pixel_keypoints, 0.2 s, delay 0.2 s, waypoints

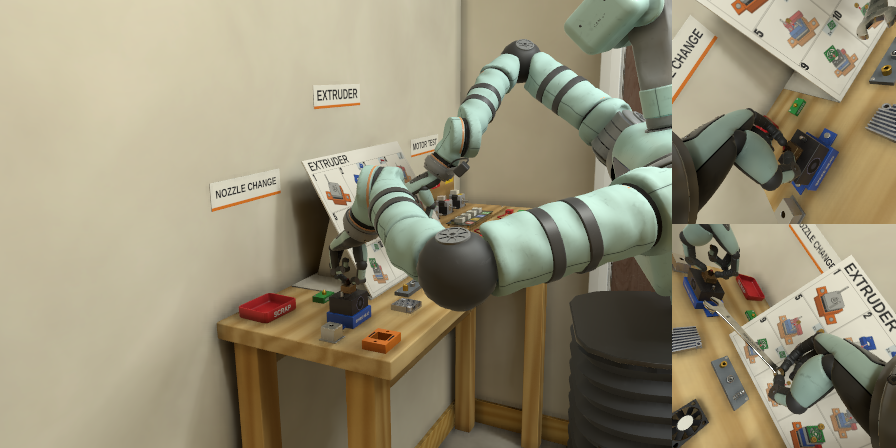R 155 6 1227, 4 98 22, -98 0 19, 0, tips 15 29 91, 15 49 92, 5 29 64. L 21 107 1060, 4 98 20, 67 12 -73, 5, tips 15 -27 90, 15 -52 93, 5 -37 54. Base. Camera 404, -4 -97 -22

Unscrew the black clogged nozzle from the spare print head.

R574415501580503501570503501t503526479i506476478m500500500 L509489502509591502511586503t500500501i500501500m500500507 B500500500
